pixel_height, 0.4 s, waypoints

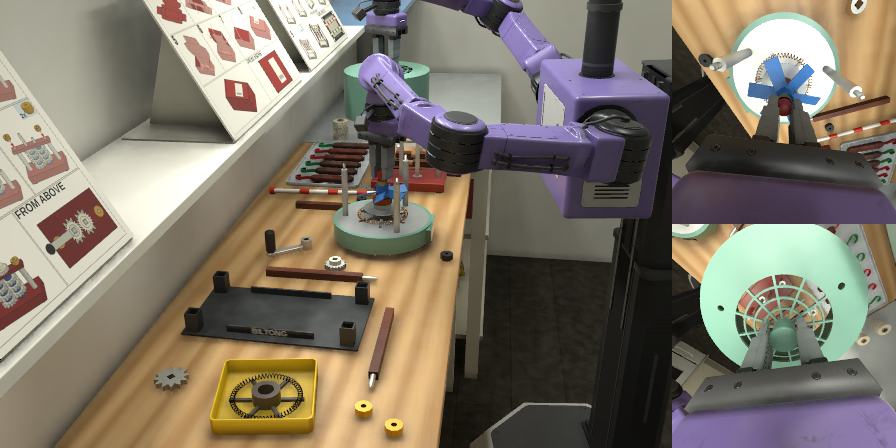R 115 385 1826, 0 100 0, -74 0 67, 35. L 82 546 1476, 0 100 0, -75 0 66, 19. Base. Camera 704, -1 41 91, 100 3 0

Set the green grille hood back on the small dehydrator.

R386062320500500500490 L381175148500500500481 B500500500
